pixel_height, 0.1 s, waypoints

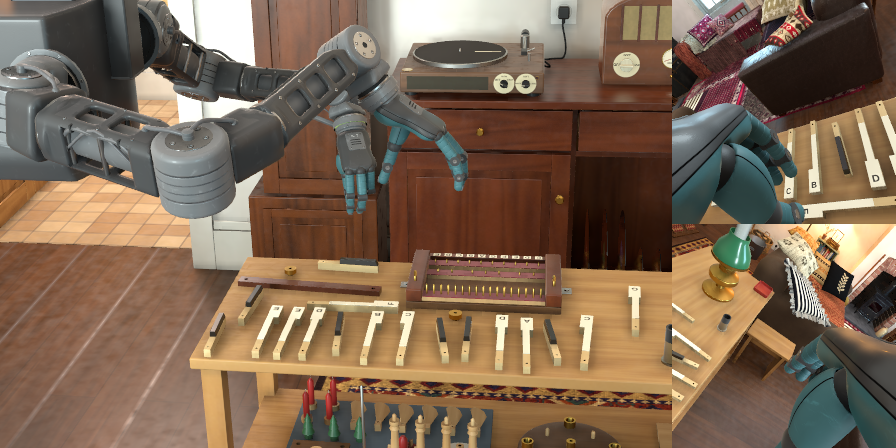R 108 613 1620, 0 100 0, 98 0 -18, 96, tips 15 -12 123, 21 106 124, 4 106 125, -13 107 122. L 0 807 2004, 0 100 0, -23 0 97, 25, tips 15 -26 124, 24 -65 126, 6 -67 125, -10 -40 66. Base. Camera 1019, -2 39 92, 100 4 0

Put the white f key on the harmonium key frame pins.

R420177406 L343241140500539500483t501491498i500504498m500505498r500500500 B500500500
